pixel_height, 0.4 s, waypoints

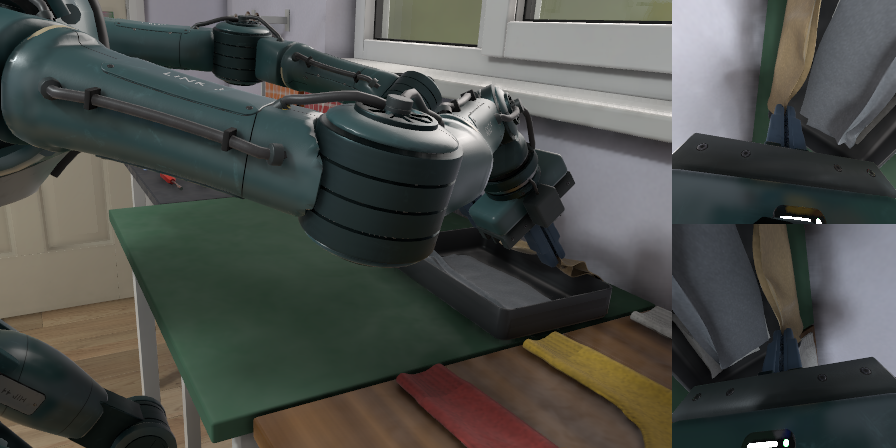R 269 256 677, 56 79 26, 70 -62 36, 2. L 211 253 802, 56 78 27, -70 62 -34, 3. Base. Camera 327, 1 32 95, 100 -3 0

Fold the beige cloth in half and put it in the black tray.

R539262061500500500498 L469225064498500505497 B500500500
